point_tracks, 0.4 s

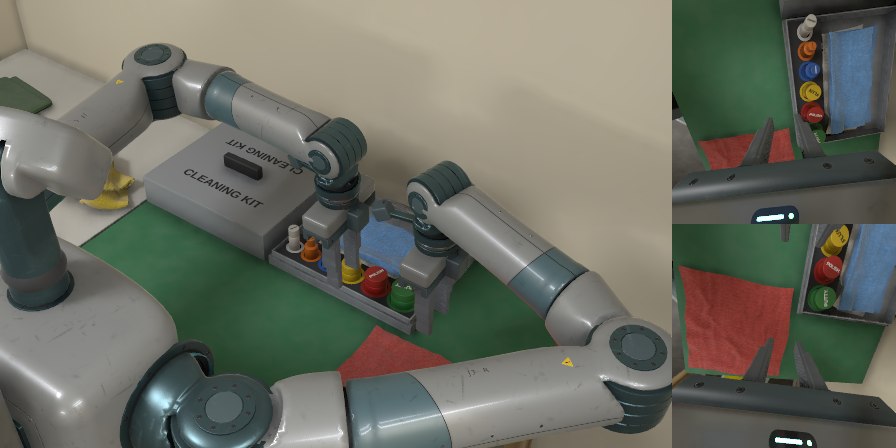R 150 142 1274, 5 71 70, 58 -59 56, 38. L 12 76 1352, 5 71 70, 58 -59 56, 38. Base. Camera 1048, 0 -76 -65
0: (434.7, 262.4, 1.190)
1: (421.8, 327.1, 1.258)
2: (441.3, 302.5, 1.291)
10: (339.2, 217.0, 1.268)
11: (352.5, 258.3, 1.368)
12: (332.3, 280.4, 1.335)
base: (0.000, 0.000, 0.000)

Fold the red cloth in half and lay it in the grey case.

0: (452.9, 313.8, 1.133)
1: (435.5, 382.2, 1.195)
2: (456.4, 355.1, 1.232)
10: (352.8, 262.6, 1.211)
11: (363.8, 305.5, 1.309)
12: (341.9, 329.5, 1.272)
